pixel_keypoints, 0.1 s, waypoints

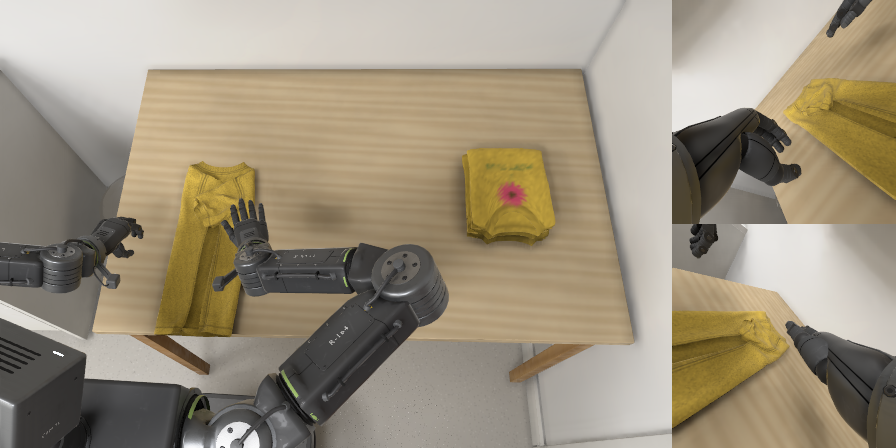R -181 41 1133, -2 26 97, -31 -92 24, 25, tips 47 87 63, 23 120 81, 4 129 85, -14 120 85, -33 103 72. L -427 41 1138, 8 28 96, -31 92 -24, 26, tips 13 -20 105, 18 -59 106, 3 -58 106, -11 -59 102, -23 -61 91. Base. Camera 1952, -4 -41 -91

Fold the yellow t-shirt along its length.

R407513492418549492416522492t501500500i500500500m500500501r500502497l499500500 L270504500293545500302510501t499500500i500500500m500500500r500500500l500500500 B500501499
